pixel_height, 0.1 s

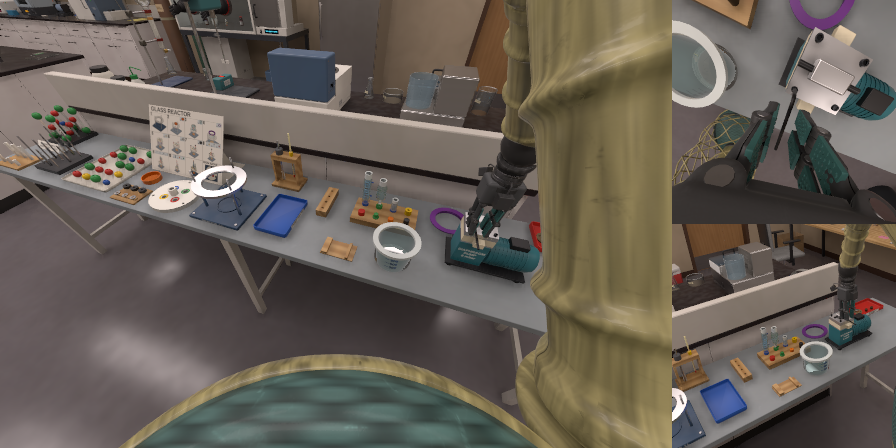R 387 473 453, -1 100 -4, 98 0 -22, 24. Base. Head 0 46. Camera 692, 0 72 70, 100 0 0

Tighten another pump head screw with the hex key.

R479224221505459499500 B500500500
